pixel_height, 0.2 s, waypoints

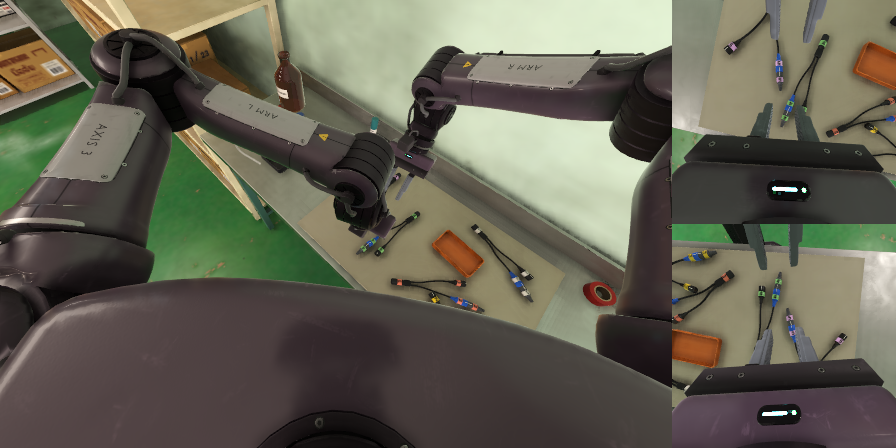R 150 494 347, -27 88 -39, -82 0 58, 32. L 85 493 256, 23 92 33, 82 0 -57, 32. Base. Camera 628, 0 89 45, 100 0 0

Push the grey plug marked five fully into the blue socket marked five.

R393188145500500500500 L368222145500500500500 B500500500
